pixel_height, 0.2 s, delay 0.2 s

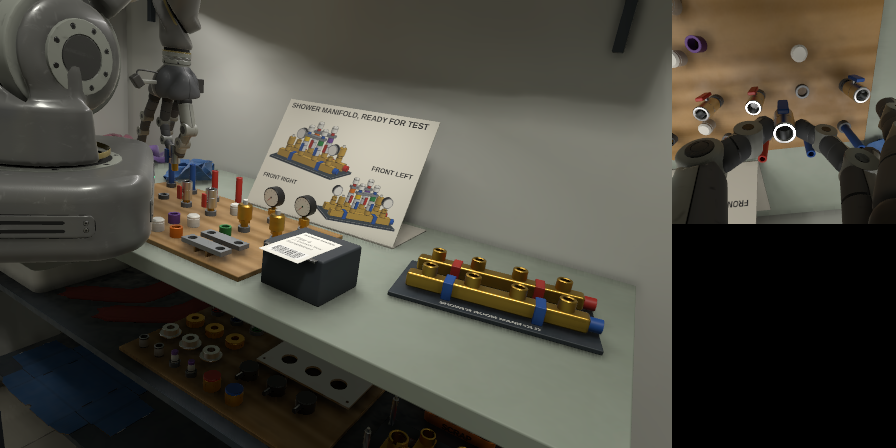R -347 188 1059, -1 100 1, -73 -2 68, 18, tips 0 -21 175, 30 101 173, 0 20 177, -30 101 173. Camera 330, 3 30 95, 99 -12 0

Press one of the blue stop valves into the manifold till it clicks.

R205143163500498501485t500519492i500494503m500471487r500494503
